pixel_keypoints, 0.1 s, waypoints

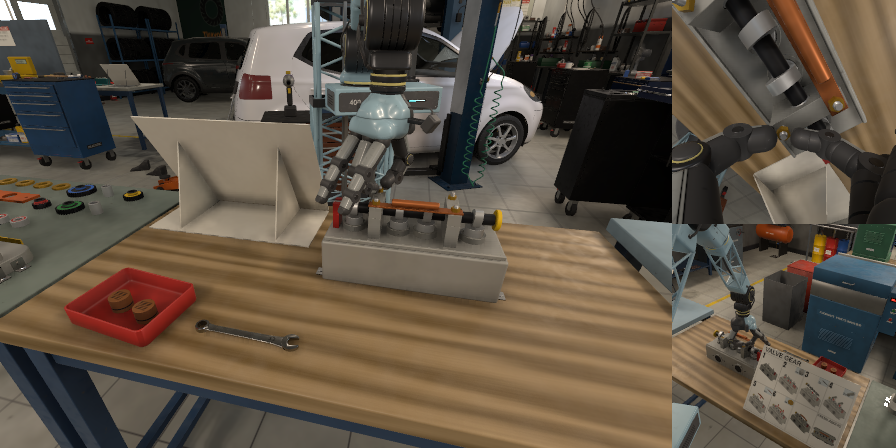R 84 -67 630, -1 88 48, -75 31 -58, 12, tips 0 -19 157, 30 118 162, 0 17 160, -30 118 163. Base. Camera 394, 0 -88 -47

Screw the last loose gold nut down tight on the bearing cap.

R547352500546442509539452490t500501500i500506495m500500500r500507495 B501500500
